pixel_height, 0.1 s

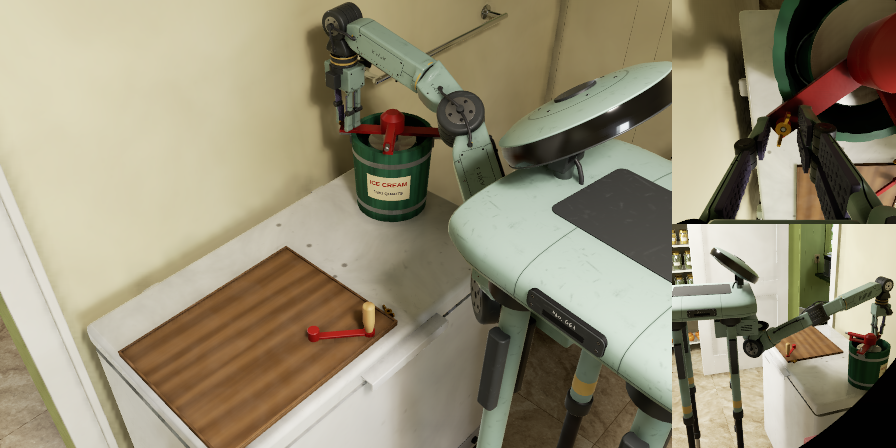R -10 826 1452, 0 100 0, 68 0 -74, 29. Base. Camera 1067, -3 62 78, 100 4 0

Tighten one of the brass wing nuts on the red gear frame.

R345118240500439500520 B500500500
